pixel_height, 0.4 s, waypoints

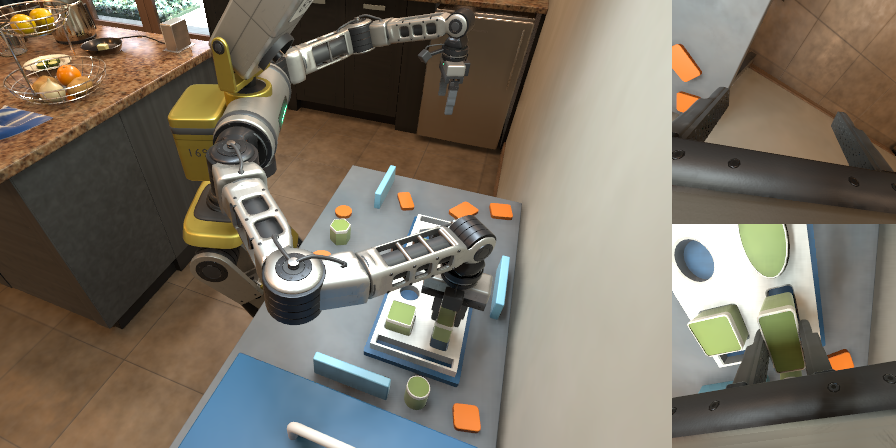R 211 667 460, 0 100 0, 93 0 -37, 31. L 313 535 1106, 0 100 0, 4 0 100, 110. Base. Camera 767, 0 68 74, 100 0 0

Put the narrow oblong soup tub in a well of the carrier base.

R444322077500500500490 L444099232 B500500500
